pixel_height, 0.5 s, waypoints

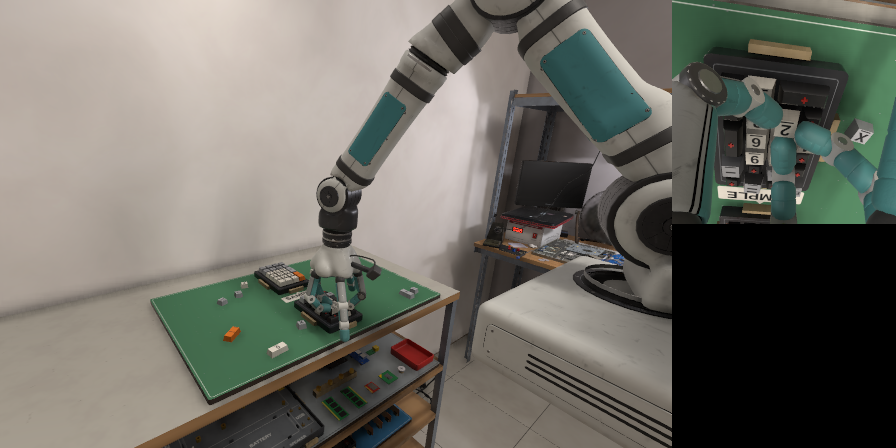R 12 378 658, 0 100 0, -99 0 11, 15, tips 0 -15 133, 102 -33 138, 9 12 133, -9 12 132, -102 -33 138. Base. Camera 415, 1 27 96, 100 -4 0

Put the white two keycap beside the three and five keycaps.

R330306043501500504508t500496500i501500499m502503500r498504500l499500499
